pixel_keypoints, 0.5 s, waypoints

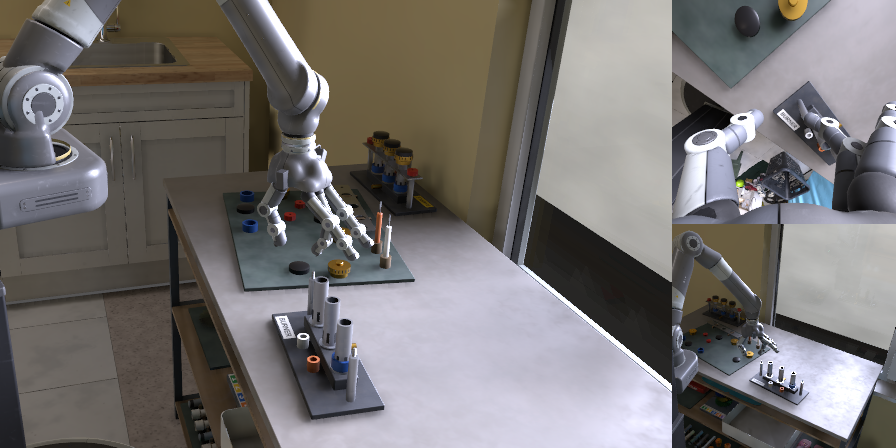R -69 29 1386, -2 92 40, 89 20 -42, 56, tips 0 -41 176, 30 124 157, 0 38 178, -30 124 157. Base. Camera 759, 6 -91 -42

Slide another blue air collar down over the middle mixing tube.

R433401619418478613451487619t500500500i500499500m500501500r500500500 B500500500
